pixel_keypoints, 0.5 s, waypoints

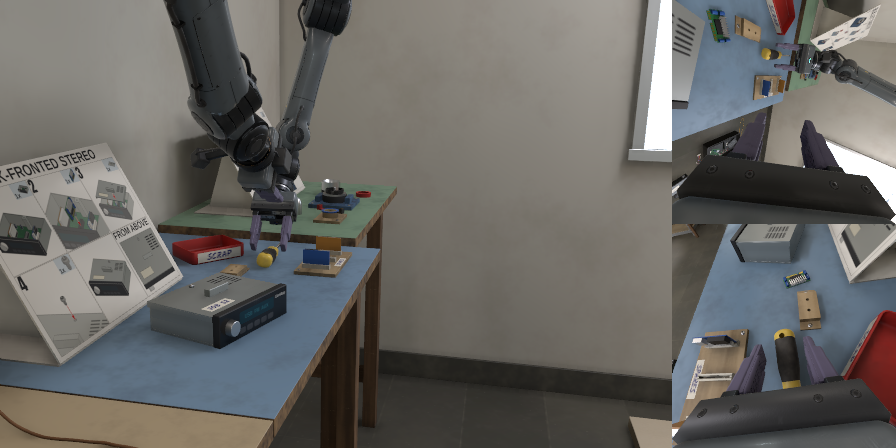R -143 41 1523, -9 82 -56, -99 -3 11, 54. L -102 -74 1222, 18 28 94, 12 -96 26, 50. Base. Camera 1262, 1 -97 -23

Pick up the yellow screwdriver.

R440477503449545504415543504 L420394500442405500437463500 B500500500
